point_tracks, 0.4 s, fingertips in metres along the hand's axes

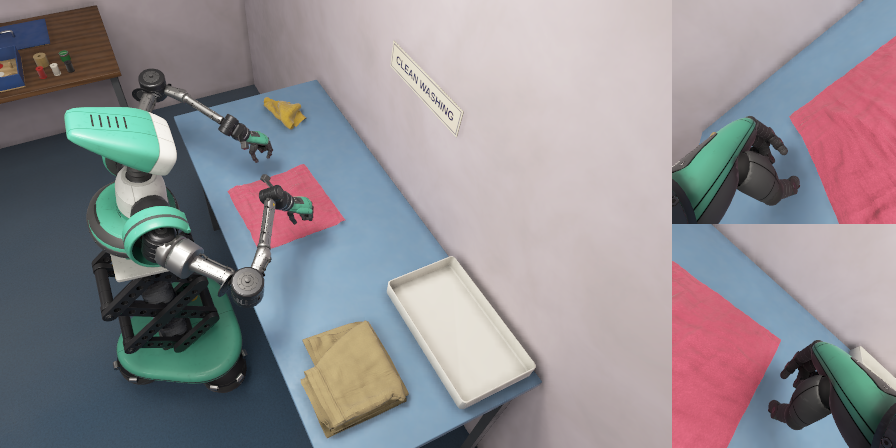R -124 -19 1828, -1 63 78, 88 -36 31, 20, tips 15 22 124, 15 72 126, 7 44 74, -10 40 66, -21 39 60. L -291 -262 2024, -1 63 78, -88 37 -31, 20, tips 15 -23 124, 15 -71 126, 7 -44 74, -10 -40 66, -21 -39 60. Base. Camera 2320, 2 -63 -77
0: (298.8, 195.2, 1.735)
1: (295.1, 219.8, 1.822)
2: (305.2, 215.8, 1.834)
3 thumb: (0.015, 0.022, 0.124)
4 index: (0.015, 0.072, 0.126)
5 middle: (0.007, 0.044, 0.074)
6 ring: (-0.010, 0.040, 0.066)
7 little: (-0.021, 0.039, 0.060)
10: (258.1, 133.4, 1.931)
11: (256.7, 158.4, 2.018)
12: (266.0, 155.1, 2.030)
13 thumb: (0.015, -0.023, 0.124)
14 index: (0.015, -0.071, 0.126)
15 middle: (0.007, -0.044, 0.074)
16 ring: (-0.010, -0.040, 0.066)
17 little: (-0.021, -0.039, 0.060)
base: (0.000, 0.000, 0.000)

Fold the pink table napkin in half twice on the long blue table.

0: (301.1, 199.6, 1.772)
1: (297.3, 223.5, 1.859)
2: (307.2, 219.5, 1.872)
3 thumb: (0.015, 0.022, 0.125)
7 little: (-0.021, 0.040, 0.059)
10: (261.2, 142.1, 1.955)
11: (259.7, 166.4, 2.041)
12: (268.9, 163.1, 2.054)
14 index: (0.015, -0.071, 0.125)
